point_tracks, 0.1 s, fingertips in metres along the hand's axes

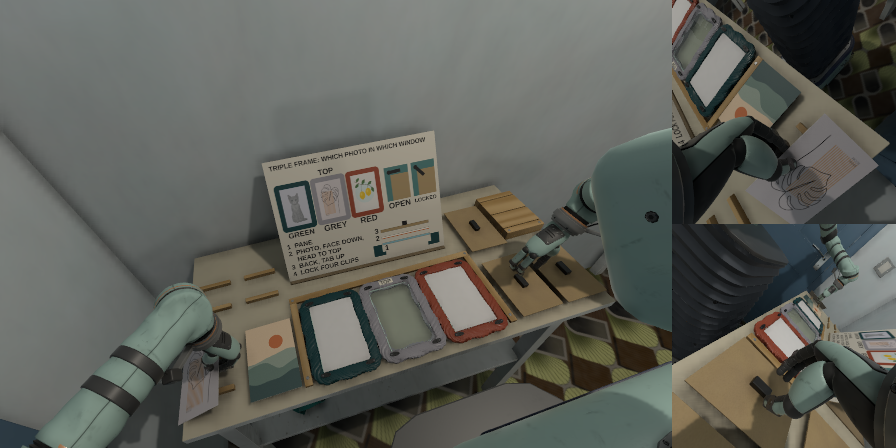R 434 99 698, 6 70 71, -96 24 -15, 30, tips 13 18 104, 17 61 105, 3 61 105. L -242 282 611, -51 68 52, -81 -19 -55, 1, tips 13 -36 103, 18 -49 105, 3 -50 105. Base. Camera 659, -7 -70 -71
0: (550.5, 230.6, 0.613)
1: (537.1, 264.0, 0.702)
2: (517.9, 269.9, 0.695)
3 thumb: (0.013, 0.018, 0.104)
4 index: (0.017, 0.061, 0.105)
5 middle: (0.003, 0.061, 0.105)
10: (232.9, 335.9, 0.549)
11: (206.6, 366.1, 0.605)
12: (217.7, 365.4, 0.617)
13 thumb: (0.013, -0.036, 0.103)
14 index: (0.018, -0.049, 0.105)
15 middle: (0.003, -0.050, 0.105)
base: (0.000, 0.000, 0.000)

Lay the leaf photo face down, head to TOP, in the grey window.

0: (550.5, 230.7, 0.613)
1: (537.1, 264.0, 0.702)
2: (517.9, 269.9, 0.695)
5 middle: (0.003, 0.060, 0.105)
10: (231.3, 335.5, 0.547)
11: (205.9, 365.7, 0.605)
12: (216.7, 365.0, 0.616)
